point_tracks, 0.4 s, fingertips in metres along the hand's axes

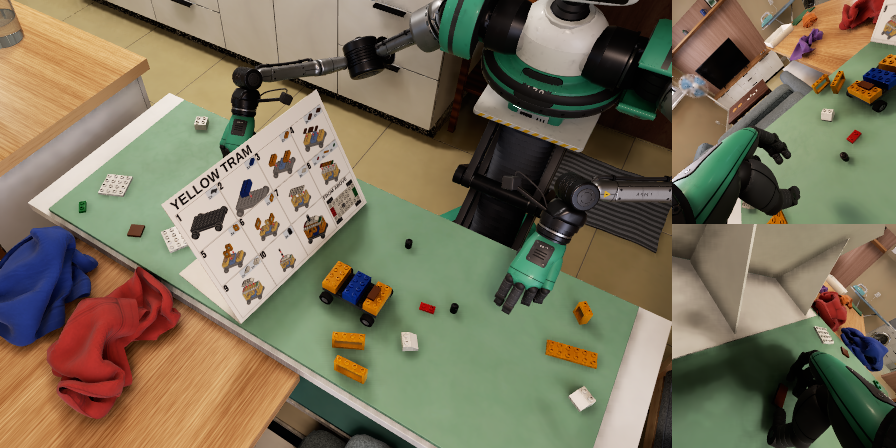R -222 -143 1392, 0 62 78, -24 76 -60, 25, tips 16 19 107, 16 75 108, 6 43 74, -9 40 66, -21 39 60. L 323 126 1013, -1 62 78, 58 -64 51, 39, tips 15 -20 125, 24 -74 126, 6 -74 126, -10 -40 66, -21 -39 59. Base. Camera 1017, 0 -62 -78
0: (241.2, 131.0, 1.298)
1: (250.2, 160.5, 1.406)
2: (244.3, 172.8, 1.379)
3 thumb: (0.016, 0.019, 0.107)
4 index: (0.016, 0.075, 0.108)
5 middle: (0.006, 0.043, 0.074)
6 ring: (-0.009, 0.040, 0.066)
7 little: (-0.021, 0.039, 0.060)
10: (528.9, 253.9, 0.919)
11: (516.7, 280.3, 1.029)
12: (503.5, 302.9, 0.998)
13 thumb: (0.015, -0.020, 0.125)
14 index: (0.024, -0.074, 0.126)
15 middle: (0.006, -0.074, 0.126)
16 ring: (-0.010, -0.040, 0.066)
17 little: (-0.021, -0.039, 0.059)
base: (0.000, 0.000, 0.000)

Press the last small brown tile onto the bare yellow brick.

0: (241.6, 132.6, 1.302)
1: (250.6, 162.0, 1.410)
2: (244.7, 174.3, 1.383)
3 thumb: (0.016, 0.020, 0.107)
5 middle: (0.006, 0.043, 0.075)
6 ring: (-0.010, 0.040, 0.065)
10: (529.0, 254.0, 0.919)
11: (516.8, 280.4, 1.029)
12: (503.6, 302.8, 0.998)
13 thumb: (0.015, -0.020, 0.124)
14 index: (0.024, -0.074, 0.125)
15 middle: (0.006, -0.074, 0.125)
17 little: (-0.021, -0.039, 0.060)
